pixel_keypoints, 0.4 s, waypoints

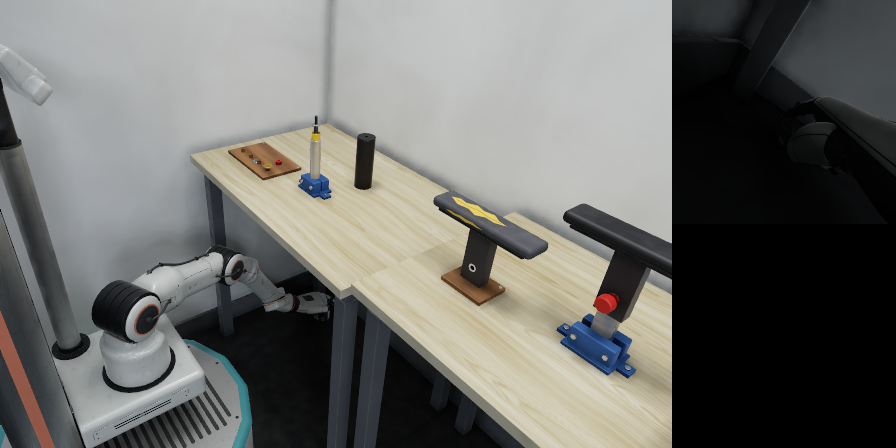R -69 386 2081, 21 73 65, 83 -48 28, 0, tips 46 111 134, 41 159 171, 7 57 91, -14 54 83, -31 54 77. Base. Camera 1424, 4 -85 -53

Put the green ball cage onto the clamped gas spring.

R470622491474653490480647491t500500500i499492503m500500500r500500500l500500500 B500500500
